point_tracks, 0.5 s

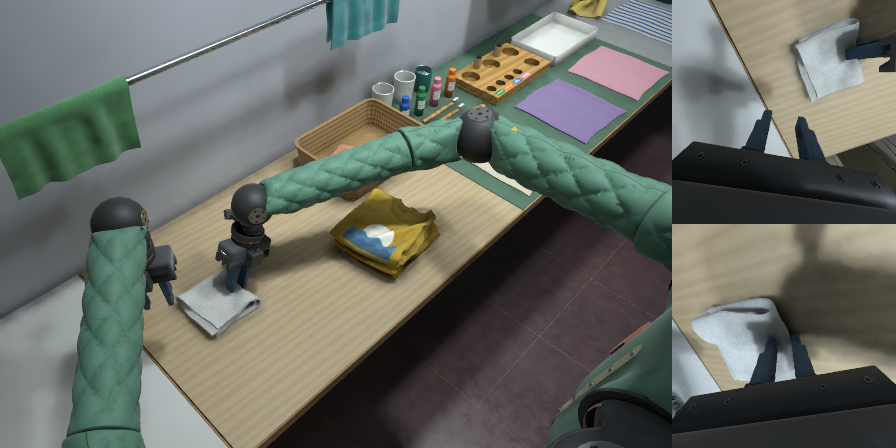R -220 133 1276, -24 83 51, 66 -24 71, 21. L -335 143 1080, 7 69 72, 98 -18 7, 34. Base. Camera 1027, 2 -70 -71
0: (244.9, 239.2, 1.215)
1: (228.6, 285.9, 1.262)
2: (243.2, 280.1, 1.291)
10: (136.5, 257.8, 0.993)
11: (171.3, 296.3, 1.082)
12: (142.6, 301.6, 1.078)
base: (0.000, 0.000, 0.000)

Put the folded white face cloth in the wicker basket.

0: (247.8, 239.2, 1.223)
1: (228.9, 286.1, 1.262)
2: (239.5, 282.9, 1.285)
10: (136.4, 257.9, 0.993)
11: (171.3, 296.4, 1.082)
12: (142.5, 301.7, 1.078)
